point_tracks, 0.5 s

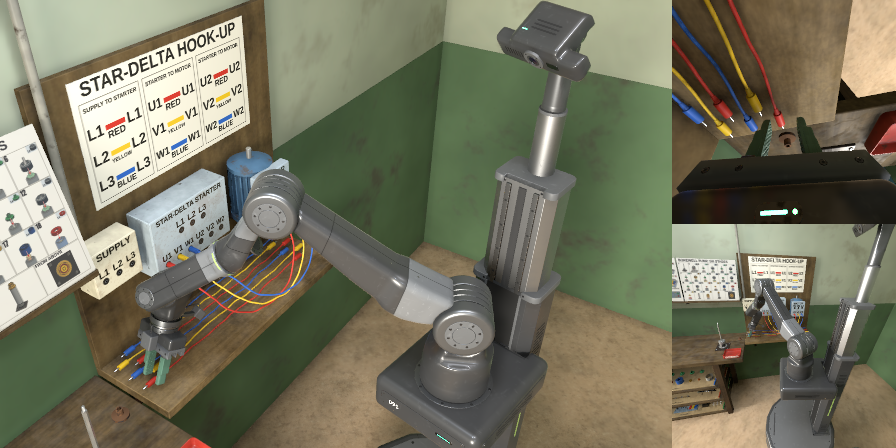R -412 340 1491, -26 92 28, 75 37 -54, 36. Base. Camera 1903, 0 -82 -57
0: (163.2, 326.3, 1.457)
1: (146.3, 366.8, 1.506)
2: (161.1, 379.0, 1.476)
base: (0.000, 0.000, 0.000)

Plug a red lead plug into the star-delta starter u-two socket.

0: (164.2, 332.2, 1.465)
1: (151.9, 376.0, 1.505)
2: (157.2, 380.4, 1.494)
